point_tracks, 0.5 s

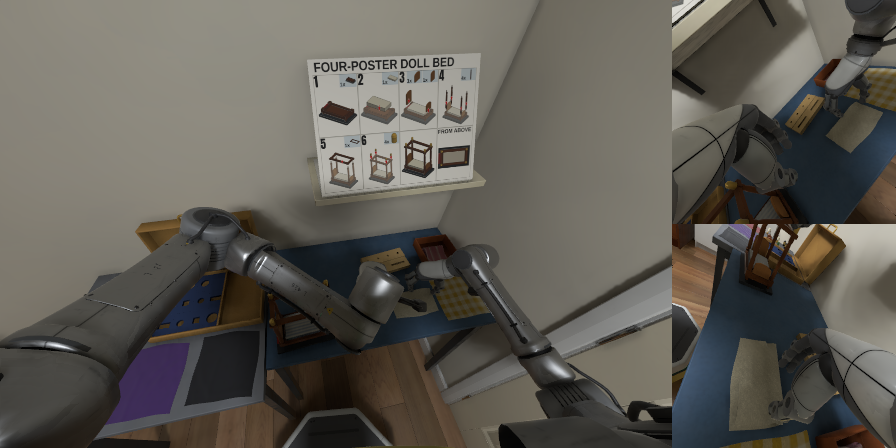R 302 229 794, 4 71 70, -94 -20 26, 54, tips 13 16 134, 25 86 135, 7 86 135, -11 44 71. L 102 189 619, 1 71 71, -12 70 -70, 32, tips 15 -27 134, 25 -74 136, 7 -74 135, -11 -43 71. Base. Head -4 45. Camera 784, 0 -71 -71
0: (430.0, 268.9, 0.710)
1: (432.7, 291.5, 0.785)
2: (410.6, 285.7, 0.804)
3: (0.013, 0.016, 0.134)
4: (0.025, 0.086, 0.135)
5: (0.007, 0.086, 0.135)
6: (-0.011, 0.044, 0.071)
10: (378.1, 267.4, 0.534)
11: (372.5, 301.4, 0.601)
12: (372.6, 284.1, 0.637)
13: (0.015, -0.027, 0.134)
14: (0.025, -0.074, 0.136)
15: (0.007, -0.074, 0.135)
16: (-0.011, -0.043, 0.071)
base: (0.000, 0.000, 0.000)
head: (-0.069, 0.785)

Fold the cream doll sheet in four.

0: (425.2, 273.8, 0.708)
1: (427.4, 292.3, 0.793)
2: (405.2, 292.9, 0.793)
3: (0.013, 0.015, 0.134)
4: (0.025, 0.087, 0.135)
5: (0.007, 0.088, 0.135)
6: (-0.011, 0.043, 0.071)
10: (369.6, 269.0, 0.507)
11: (364.5, 304.5, 0.573)
12: (365.2, 286.1, 0.609)
13: (0.015, -0.026, 0.134)
14: (0.025, -0.074, 0.135)
15: (0.007, -0.075, 0.135)
